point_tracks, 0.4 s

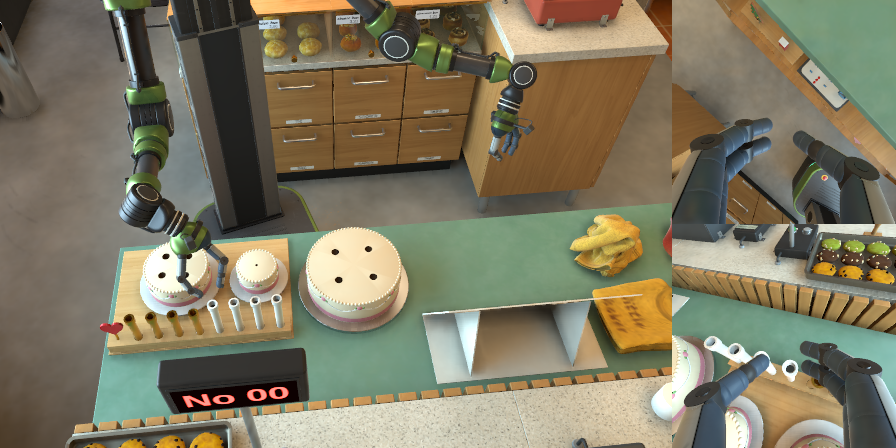R -288 141 1373, 34 93 14, -89 37 -29, 33, tips 0 -25 144, 12 25 146, -12 26 146. L 486 -204 1758, 16 69 70, -71 58 -41, 22, tips 0 18 142, 12 -21 145, -12 -21 145. Base. Camera 2169, -1 -63 -78
0: (188.2, 236.3, 1.355)
1: (219.0, 280.8, 1.380)
2: (196.8, 290.1, 1.365)
3: (0.000, -0.025, 0.144)
4: (0.012, 0.025, 0.146)
5: (-0.012, 0.026, 0.146)
10: (503.9, 119.0, 1.674)
11: (498.2, 156.5, 1.750)
12: (506.7, 148.9, 1.767)
13: (0.000, 0.018, 0.142)
14: (0.012, -0.021, 0.145)
15: (-0.012, -0.021, 0.145)
base: (0.000, 0.000, 0.000)

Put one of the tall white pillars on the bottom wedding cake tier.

0: (188.1, 236.6, 1.357)
1: (219.9, 280.7, 1.382)
2: (195.7, 290.8, 1.366)
3: (0.000, -0.028, 0.146)
4: (0.012, 0.027, 0.146)
5: (-0.012, 0.027, 0.146)
10: (503.8, 119.2, 1.675)
11: (496.3, 158.2, 1.747)
12: (508.3, 147.5, 1.771)
13: (0.000, 0.028, 0.146)
14: (0.012, -0.027, 0.147)
15: (-0.012, -0.027, 0.147)
